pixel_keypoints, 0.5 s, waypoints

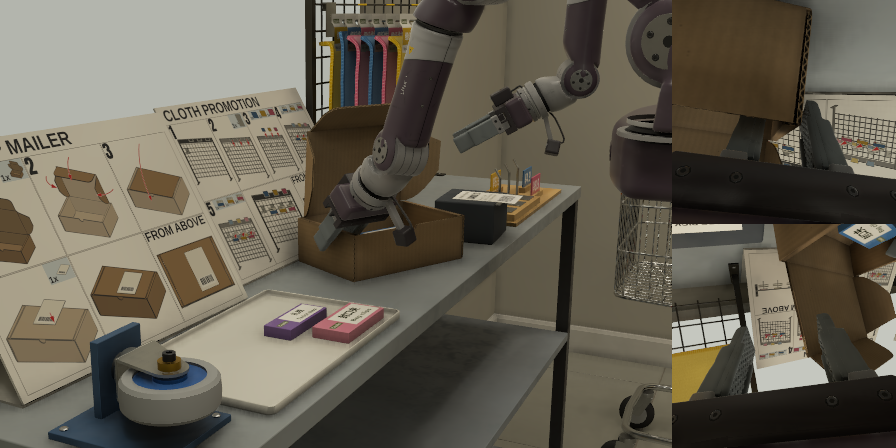R 223 -148 1613, -86 46 21, -11 22 -97, 60. L -4 22 1441, -42 55 72, -80 14 -58, 34. Base. Camera 415, 0 -97 -23

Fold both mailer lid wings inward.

R685325500624370500625379500 L531457501484525502508519500 B500500500
